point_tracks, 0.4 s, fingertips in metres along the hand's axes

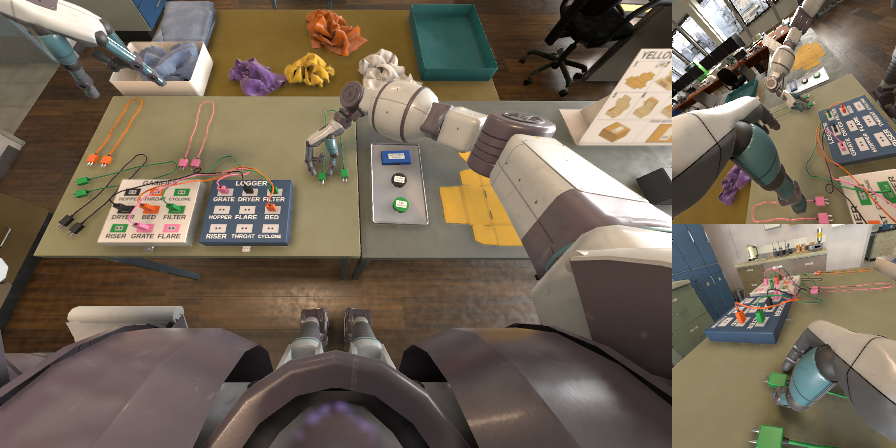R -52 -191 802, 0 87 49, -100 -3 4, 20, tips 21 30 153, 22 86 154, 8 55 93. L -468 -309 496, 0 36 93, -97 24 -10, 85, tips 22 14 152, 22 -129 153, 8 -54 93. Base. Head 0 69. Camera 697, 0 -36 -93
0: (319.3, 134.0, 0.744)
1: (325.9, 169.8, 0.802)
2: (314.9, 169.6, 0.803)
3 thumb: (0.021, 0.030, 0.153)
4 index: (0.022, 0.086, 0.154)
5 middle: (0.008, 0.055, 0.093)
10: (62.4, 17.5, 0.384)
11: (98.2, 87.8, 0.491)
12: (148.6, 79.2, 0.501)
13 thumb: (0.022, 0.014, 0.152)
14 index: (0.022, -0.129, 0.153)
15 middle: (0.008, -0.054, 0.093)
base: (0.000, 0.000, 0.000)
head: (-0.001, 1.198)

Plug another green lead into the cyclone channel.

0: (319.4, 134.4, 0.747)
1: (325.9, 170.2, 0.804)
2: (315.0, 170.0, 0.805)
4 index: (0.022, 0.087, 0.155)
5 middle: (0.008, 0.054, 0.092)
10: (62.2, 17.3, 0.384)
11: (98.1, 87.7, 0.491)
12: (148.4, 79.0, 0.501)
13 thumb: (0.021, 0.014, 0.152)
14 index: (0.023, -0.130, 0.153)
15 middle: (0.008, -0.054, 0.094)
